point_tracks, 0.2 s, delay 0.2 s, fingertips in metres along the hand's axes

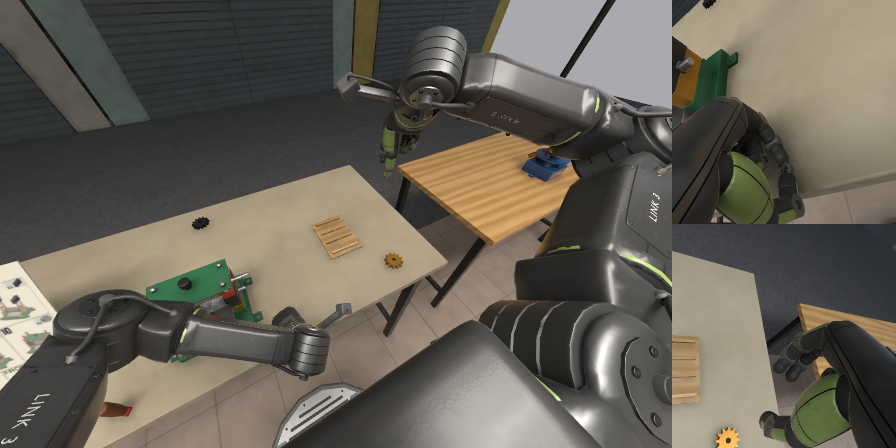R 110 -128 483, -1 68 74, 12 -73 67, 38, tips 15 21 124, 23 74 125, 6 73 125, -10 40 66, -21 40 59. L -102 285 591, 1 68 73, 67 54 -51, 4, tips 18 -30 106, 19 -55 107, 6 -44 73, -10 -40 65, -22 -39 59. Base. Head -28 47. Camera 1423, 0 -68 -73
0: (398.3, 104.2, 0.394)
1: (386.6, 171.4, 0.463)
2: (385.7, 156.4, 0.502)
3 thumb: (0.015, 0.021, 0.124)
4 index: (0.023, 0.074, 0.125)
5 middle: (0.006, 0.073, 0.125)
6 ring: (-0.010, 0.040, 0.066)
7 little: (-0.021, 0.040, 0.059)
10: (288.9, 313.7, 0.503)
11: (298.8, 334.7, 0.585)
12: (293.5, 327.5, 0.597)
13 thumb: (0.018, -0.030, 0.106)
14 index: (0.019, -0.055, 0.107)
15 middle: (0.006, -0.044, 0.073)
16 ring: (-0.010, -0.040, 0.065)
17 little: (-0.022, -0.039, 0.059)
base: (0.000, 0.000, 0.000)
head: (-0.488, 0.820)

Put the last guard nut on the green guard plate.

0: (398.0, 104.2, 0.394)
1: (386.5, 171.3, 0.463)
2: (385.6, 156.4, 0.502)
5 middle: (0.006, 0.074, 0.125)
10: (287.0, 309.6, 0.486)
11: (297.0, 331.3, 0.568)
12: (292.5, 325.1, 0.579)
13 thumb: (0.017, -0.033, 0.105)
14 index: (0.019, -0.052, 0.106)
15 middle: (0.007, -0.044, 0.069)
16 ring: (-0.009, -0.040, 0.061)
17 little: (-0.021, -0.040, 0.055)
